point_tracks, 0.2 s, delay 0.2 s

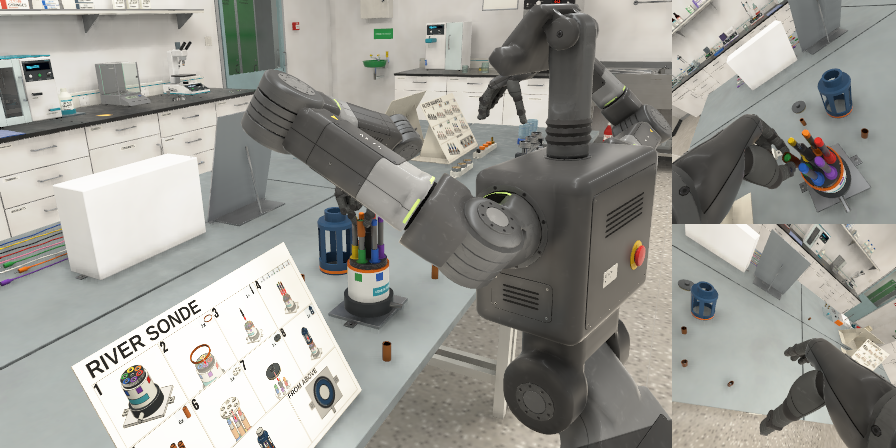R 420 -271 1396, 3 94 34, -69 -22 68, 96, tips 15 -12 123, 21 106 124, 4 106 125, -13 107 122, -28 104 102. L 52 -8 1176, 9 89 45, 86 16 -49, 5, tips 15 -33 124, 15 -60 126, 7 -45 64, -10 -42 57, -22 -41 52. Base. Camera 626, -3 -94 -34
0: (504.3, 66.9, 1.355)
1: (522.1, 118.1, 1.356)
2: (480.9, 113.9, 1.435)
3: (0.015, -0.012, 0.123)
4: (0.021, 0.106, 0.124)
5: (0.004, 0.106, 0.125)
6: (-0.013, 0.107, 0.122)
7: (-0.028, 0.104, 0.102)
10: (355.2, 166.5, 1.122)
11: (364.4, 220.1, 1.170)
12: (354.2, 218.2, 1.182)
13: (0.015, -0.033, 0.124)
14: (0.015, -0.060, 0.126)
15: (0.007, -0.045, 0.064)
16: (-0.010, -0.042, 0.057)
17: (-0.022, -0.041, 0.052)
base: (0.000, 0.000, 0.000)

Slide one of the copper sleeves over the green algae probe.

0: (504.4, 66.9, 1.355)
1: (522.1, 118.1, 1.357)
2: (480.9, 113.9, 1.436)
10: (354.1, 177.9, 1.126)
11: (363.9, 229.4, 1.178)
12: (355.7, 227.9, 1.188)
13: (0.016, -0.040, 0.122)
14: (0.016, -0.053, 0.124)
16: (-0.010, -0.041, 0.058)
17: (-0.021, -0.040, 0.053)
